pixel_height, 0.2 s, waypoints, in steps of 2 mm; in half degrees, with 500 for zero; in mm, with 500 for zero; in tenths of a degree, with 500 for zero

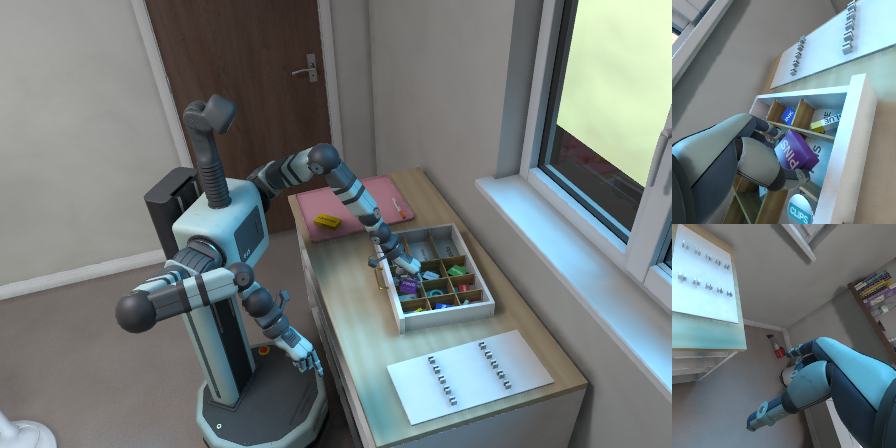R -168 1034 810, 1 100 0, 82 -1 -58, 61, tips 13 -11 103, 12 90 104, 5 37 62, -8 34 55. L 128 1197 1230, -1 100 1, -93 -1 38, 29, tips 13 -11 105, 13 -68 105, 6 -38 53, -8 -36 46. Base. Camera 2025, -5 60 79, 100 9 0

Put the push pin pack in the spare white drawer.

R303364496500500500499t500500500i500500500m500500500r500501500 L408288405500500500484t500488498i501511499m500501501r500500500 B500500500
